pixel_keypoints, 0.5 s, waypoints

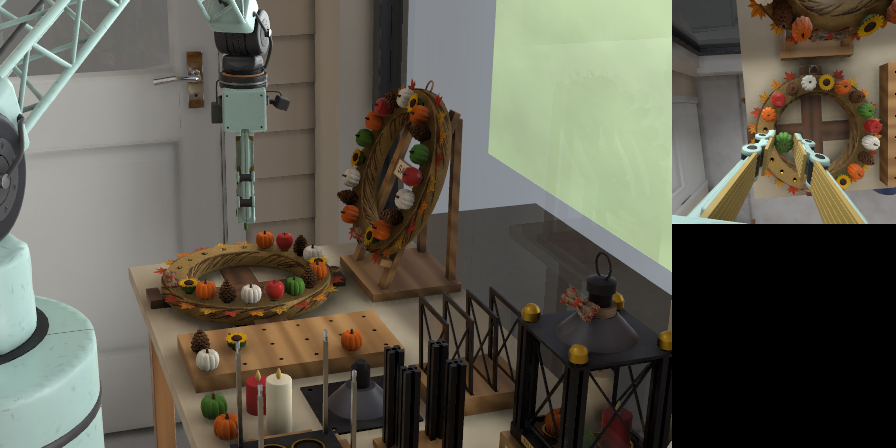R -175 -33 2167, -1 95 32, 10 32 -94, 34. Base. Camera 858, 1 -94 -35

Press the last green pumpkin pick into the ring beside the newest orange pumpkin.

R406394522407478515408482530 B500500500
